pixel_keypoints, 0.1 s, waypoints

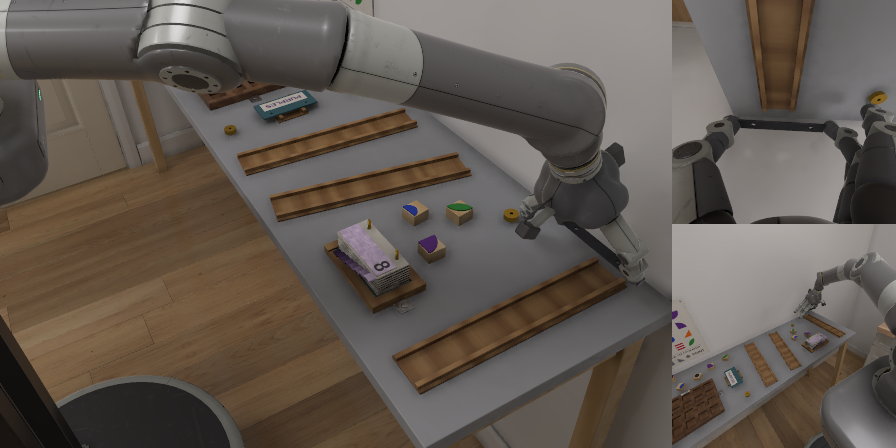R 364 23 915, 42 54 73, -47 -57 68, 114, tips 0 -72 176, 30 106 171, 0 65 179, -30 106 171. Camera 723, -7 -75 -66

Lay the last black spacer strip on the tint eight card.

R696428497743541502685468492t500515501i500492504m500479500r500498501
